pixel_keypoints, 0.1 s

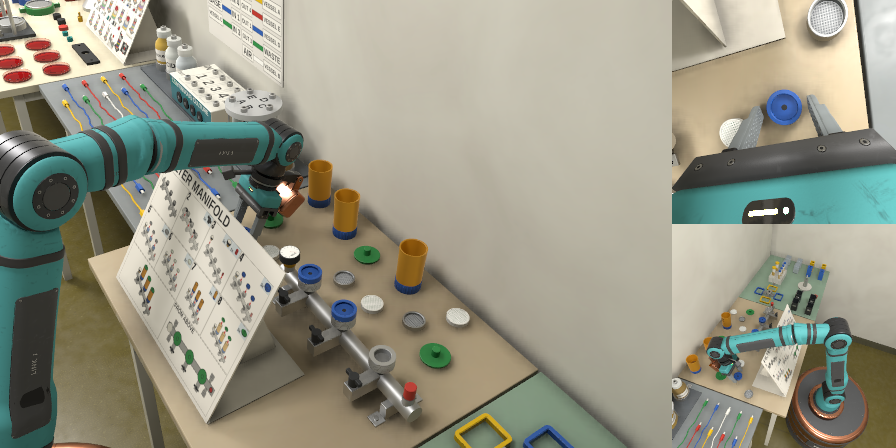R -207 18 1410, -38 85 36, -56 -52 64, 62. Base. Camera 901, 5 -79 -61

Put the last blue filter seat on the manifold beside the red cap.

R426441500414522505401500496
